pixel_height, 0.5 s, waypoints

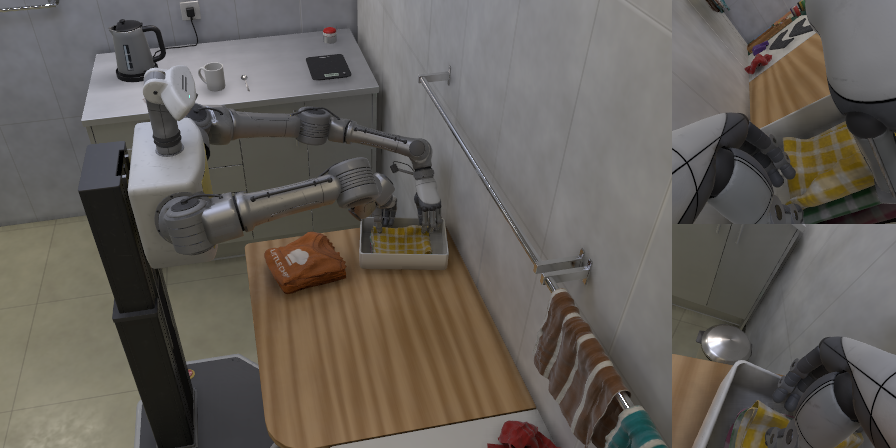R 105 1329 1614, 0 100 -7, 30 7 95, 26, tips 15 30 134, 25 72 136, 6 72 135, -11 72 131. L 240 1329 1610, 0 100 -7, -24 7 97, 26, tips 15 -29 134, 25 -71 135, 7 -72 135, -12 -72 131. Base. Camera 1400, -2 63 77, 100 3 0

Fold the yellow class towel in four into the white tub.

R379213127501500499501t500500500i500500500m500501500r500500499 L425212128501500501499t500500500i500500500m500500500r500500500 B500500500
